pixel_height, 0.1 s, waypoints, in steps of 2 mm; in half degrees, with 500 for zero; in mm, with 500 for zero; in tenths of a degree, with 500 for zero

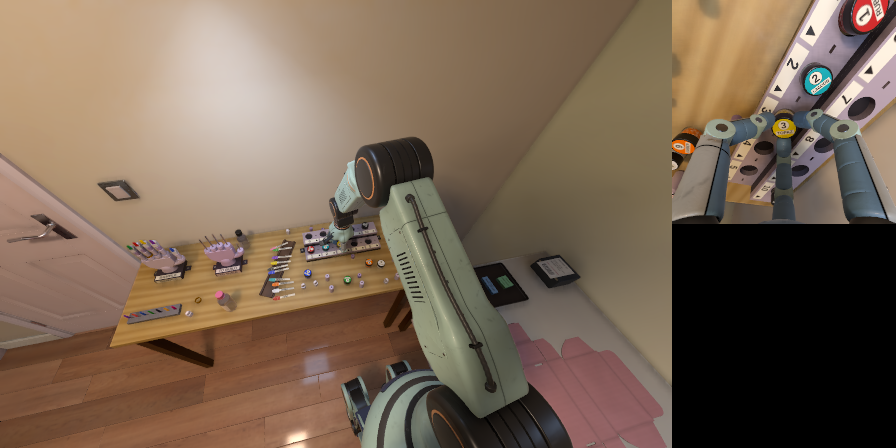R 18 770 529, -2 99 12, -20 -12 97, 24, tips 0 -20 146, 18 10 146, -18 10 147. Base. Camera 1506, 0 77 63, 100 0 0

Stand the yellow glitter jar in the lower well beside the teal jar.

R339242366489500498486t500508496i488493494m512493494 B500500500
